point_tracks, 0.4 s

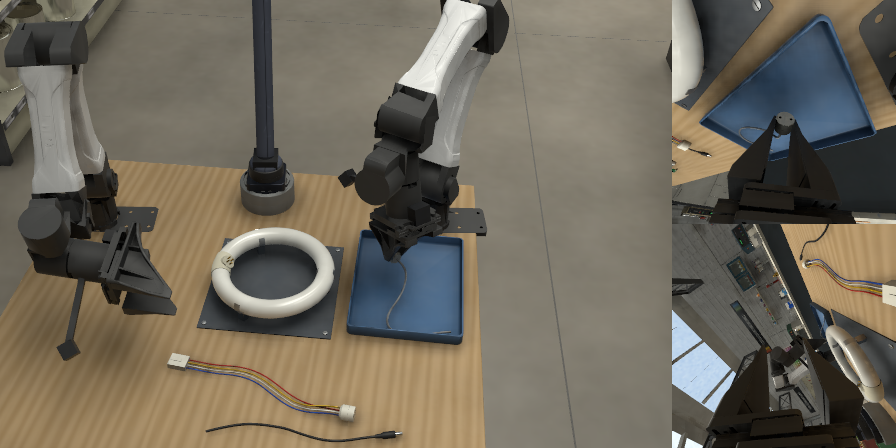R -236 108 1097, 99 15 -5, -4 54 84, 48. L 93 46 1304, 12 89 43, 84 -32 44, 21. Camera 933, 1 -76 -65
0: (80.7, 287.5, 1.103)
1: (161.0, 289.7, 1.068)
2: (168.1, 311.9, 1.126)
10: (385.2, 184.6, 1.252)
11: (401.6, 246.9, 1.313)
12: (381.5, 255.3, 1.295)

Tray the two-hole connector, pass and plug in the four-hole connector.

0: (80.7, 287.5, 1.103)
1: (161.0, 289.7, 1.068)
2: (168.0, 311.9, 1.126)
10: (387.3, 195.6, 1.264)
11: (402.8, 257.2, 1.324)
12: (384.5, 265.0, 1.307)
